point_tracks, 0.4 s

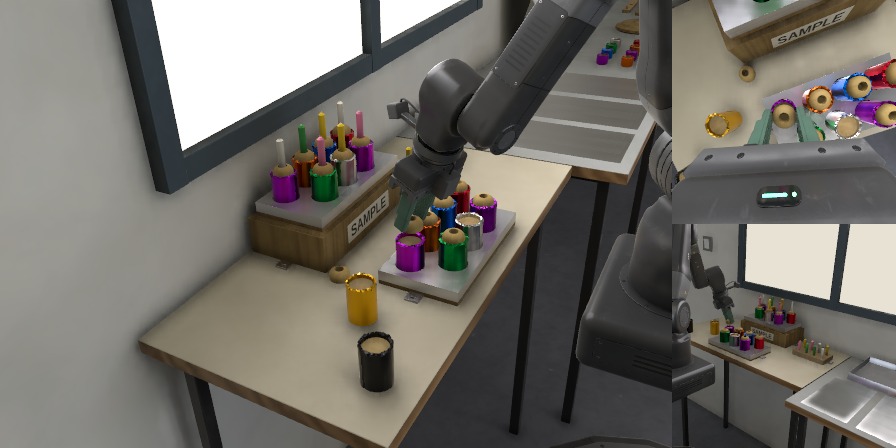R 116 -11 985, -18 70 69, 73 -38 57, 34. Base. Camera 607, -7 -86 -50
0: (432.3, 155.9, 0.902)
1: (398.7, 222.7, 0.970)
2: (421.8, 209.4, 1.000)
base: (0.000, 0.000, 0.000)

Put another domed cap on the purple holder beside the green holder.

0: (430.8, 156.3, 0.902)
1: (399.1, 222.0, 0.972)
2: (418.8, 210.6, 0.998)
